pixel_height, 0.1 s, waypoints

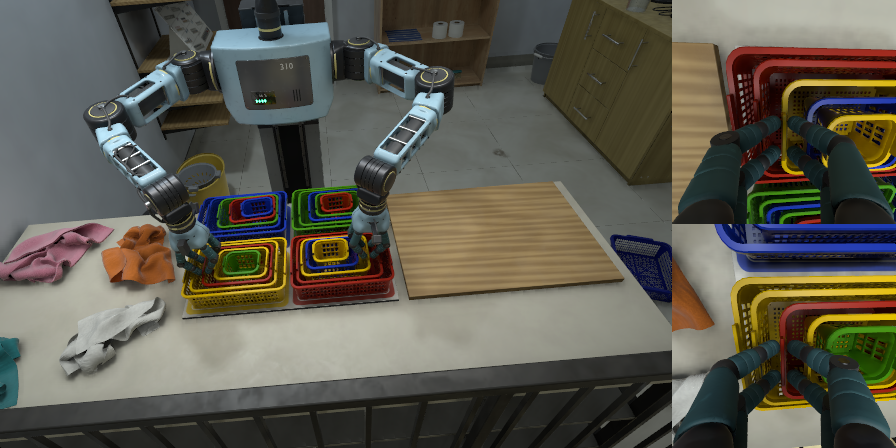R -354 720 621, 7 100 1, 100 -7 6, 7, tips 19 -12 131, 19 11 131, -19 11 131, -19 -11 131. L 40 719 653, -7 100 0, -99 -7 -7, 6, tips 19 11 131, 19 -11 131, -19 -11 131, -19 11 131. Base. Camera 806, -4 70 72, 100 5 0

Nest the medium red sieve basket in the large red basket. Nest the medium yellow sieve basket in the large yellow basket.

R204263087500499500493t500504500i500496500m500496500r500505500 L367247088498500500494t500495500i500505500m500505500r500496500 B500501500
